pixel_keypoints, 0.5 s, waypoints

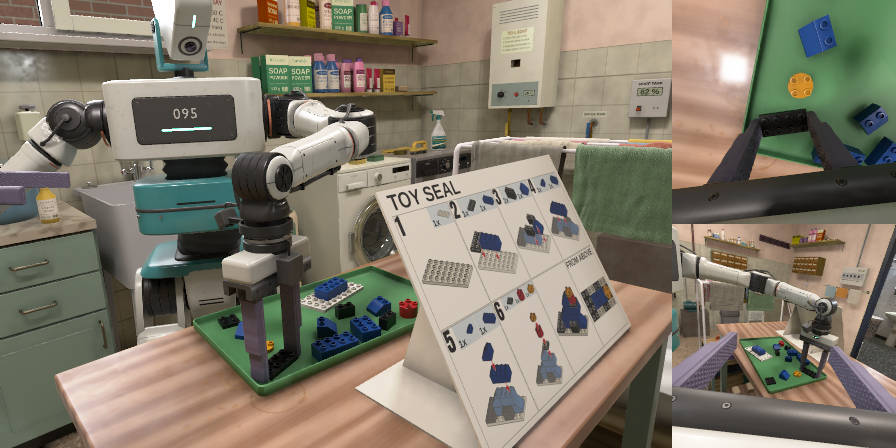R -439 -55 675, 99 0 13, 13 24 -96, 128. L -83 190 641, 4 97 25, 51 -24 83, 62. Base. Camera 358, -4 -97 -25

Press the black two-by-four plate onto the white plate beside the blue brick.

L442523541455624537438658542 B500500500
